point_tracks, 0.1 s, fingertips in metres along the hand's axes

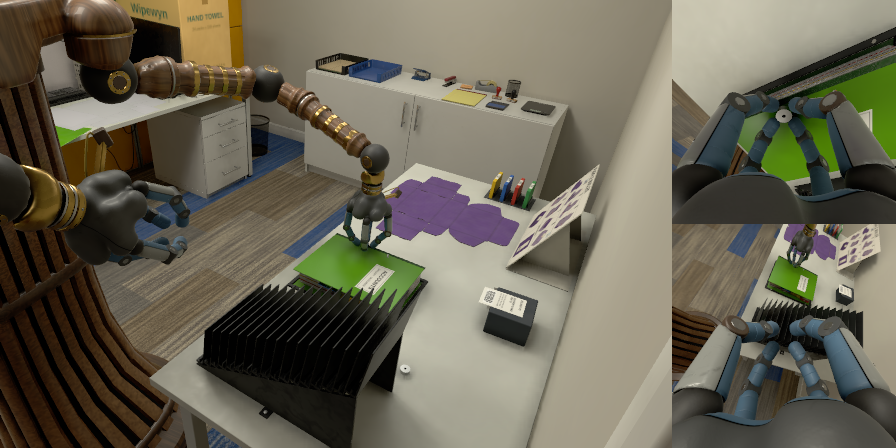R -269 13 760, 37 18 91, 65 65 -39, 28, tips 0 -23 178, 24 1 179, 0 24 179, -23 0 179. L 92 57 1464, -6 85 53, 98 15 -13, 27, tips 0 23 178, 23 0 178, 0 -24 178, -23 0 178. Base. Camera 896, 6 -85 -53
0: (107.5, 216.7, 0.651)
1: (160.6, 221.2, 0.769)
2: (175.7, 240.6, 0.751)
3 thumb: (0.000, -0.023, 0.178)
4 index: (0.024, 0.001, 0.179)
5 middle: (0.000, 0.024, 0.179)
6 ring: (-0.023, 0.000, 0.179)
10: (368.4, 207.8, 1.401)
11: (372.2, 242.4, 1.461)
12: (357.2, 240.1, 1.467)
13 thumb: (0.000, 0.023, 0.178)
14 index: (0.023, 0.000, 0.178)
15 middle: (0.000, -0.024, 0.178)
16 ring: (-0.023, 0.000, 0.178)
base: (0.000, 0.000, 0.000)

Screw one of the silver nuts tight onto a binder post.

0: (107.4, 216.8, 0.651)
1: (160.5, 221.2, 0.769)
2: (175.5, 240.6, 0.750)
5 middle: (0.000, 0.025, 0.180)
6 ring: (-0.024, 0.000, 0.179)
10: (368.5, 207.8, 1.401)
11: (373.1, 240.5, 1.470)
12: (356.3, 241.8, 1.459)
13 thumb: (0.000, 0.026, 0.178)
14 index: (0.026, 0.000, 0.178)
15 middle: (0.000, -0.027, 0.178)
16 ring: (-0.027, 0.000, 0.178)
base: (0.000, 0.000, -0.001)
